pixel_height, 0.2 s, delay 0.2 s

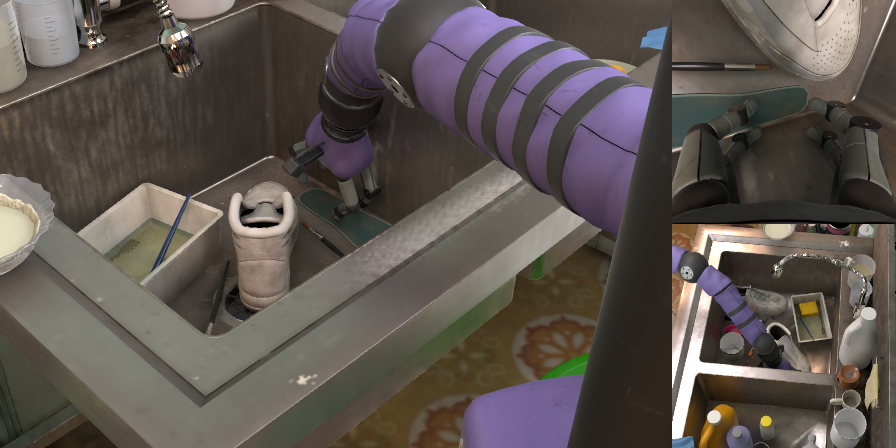R -4 759 1059, -12 92 38, -66 -36 66, 56, tips 18 -36 146, 18 36 147, -18 36 147, -18 -36 147. Camera 796, 0 61 79, 100 0 0

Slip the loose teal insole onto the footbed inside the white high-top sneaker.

R329192027500500500501t500500500i500500500m500500500r500500500
